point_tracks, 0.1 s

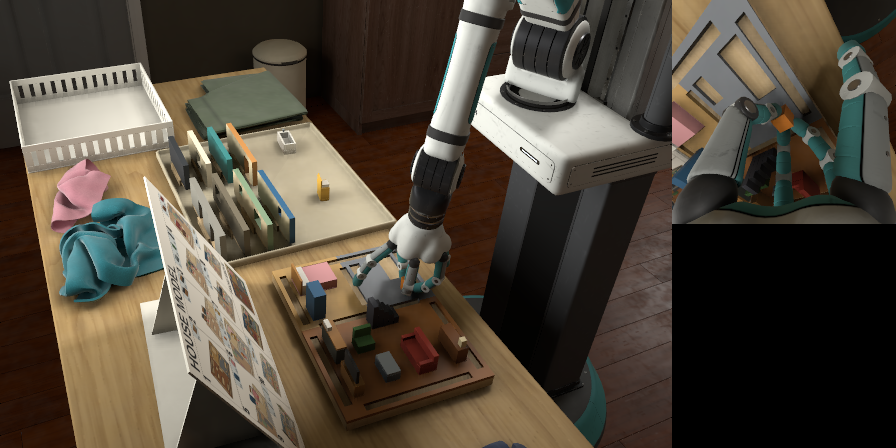R 132 104 1240, -11 76 65, 37 63 -68, 18, tips 0 -18 146, 89 -29 145, 10 13 146, -10 13 146, -89 -29 145. Base. Camera 867, 3 -80 -60
0: (421.0, 230.9, 1.162)
1: (403.8, 273.6, 1.253)
2: (413.1, 288.1, 1.227)
3: (0.000, -0.018, 0.146)
4: (0.089, -0.029, 0.145)
5: (0.010, 0.013, 0.146)
6: (-0.010, 0.013, 0.146)
7: (-0.089, -0.029, 0.145)
base: (0.000, 0.000, 0.000)

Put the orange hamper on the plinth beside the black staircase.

0: (420.6, 231.1, 1.163)
1: (405.1, 276.5, 1.249)
2: (411.0, 285.6, 1.233)
3: (0.000, -0.017, 0.146)
4: (0.089, -0.028, 0.145)
5: (0.010, 0.012, 0.146)
6: (-0.010, 0.012, 0.146)
7: (-0.089, -0.028, 0.145)
